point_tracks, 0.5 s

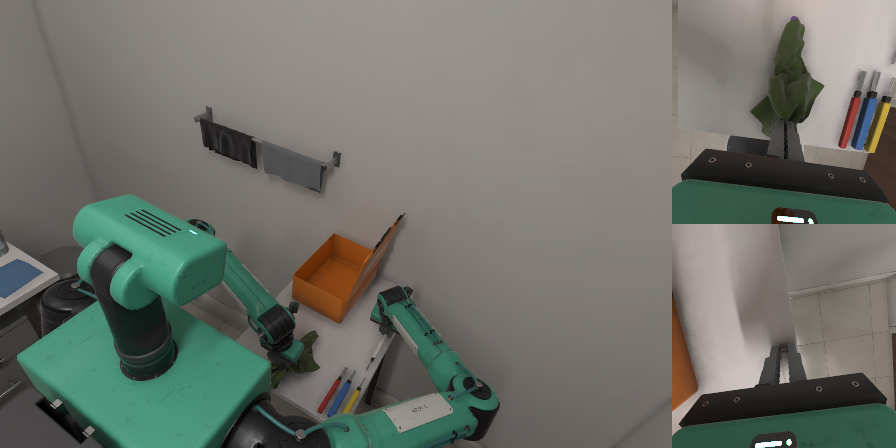R 167 353 1285, 2 64 77, 87 36 -32, 12. L -138 382 1101, 2 68 74, 87 35 -35, 2. Base. Camera 1063, 10 -79 -61
0: (389.4, 314.2, 1.193)
1: (381.6, 329.1, 1.290)
2: (390.6, 333.6, 1.279)
10: (280.1, 340.0, 1.013)
11: (288.8, 361.6, 1.097)
12: (282.2, 357.9, 1.105)
base: (0.000, 0.000, 0.000)

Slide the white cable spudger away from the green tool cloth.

0: (389.3, 314.3, 1.181)
1: (379.3, 327.8, 1.282)
2: (392.6, 334.3, 1.267)
10: (280.1, 340.0, 1.013)
11: (289.0, 361.7, 1.097)
12: (282.1, 357.8, 1.105)
